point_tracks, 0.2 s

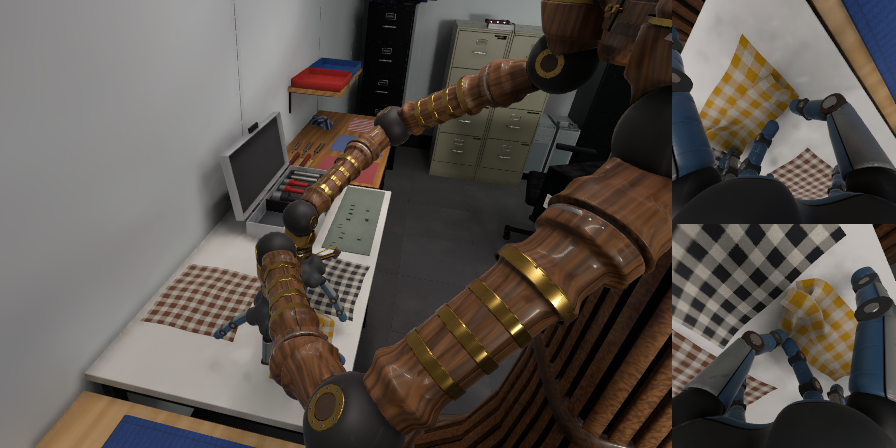R -98 226 1090, -6 85 52, -21 50 -84, 0, tips 0 -9 180, 118 0 176, 0 9 180, -116 0 177. L -133 296 940, -6 85 52, -21 50 -84, 30, tips 0 25 179, 146 0 158, 0 -25 179, -146 0 157. Base. Camera 1640, 6 -85 -53
0: (298.7, 272.0, 1.027)
1: (299.4, 304.8, 1.098)
2: (297.3, 309.9, 1.082)
3: (0.000, -0.009, 0.180)
4: (0.118, 0.000, 0.176)
5: (0.000, 0.009, 0.180)
6: (-0.116, 0.000, 0.177)
10: (276.4, 312.8, 0.878)
11: (273.5, 359.7, 0.919)
12: (280.7, 343.0, 0.961)
13: (0.000, 0.025, 0.179)
14: (0.146, 0.000, 0.158)
15: (0.000, -0.025, 0.179)
16: (-0.146, 0.000, 0.157)
base: (0.000, 0.000, 0.000)

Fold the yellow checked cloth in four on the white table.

0: (298.8, 272.0, 1.027)
1: (299.3, 304.8, 1.098)
2: (297.2, 309.9, 1.082)
3: (0.000, 0.015, 0.164)
4: (0.118, 0.000, 0.177)
5: (0.000, -0.023, 0.157)
10: (276.5, 313.0, 0.878)
11: (273.5, 359.9, 0.919)
12: (280.7, 343.1, 0.962)
14: (0.146, 0.000, 0.157)
15: (0.000, -0.026, 0.179)
16: (-0.146, 0.000, 0.158)
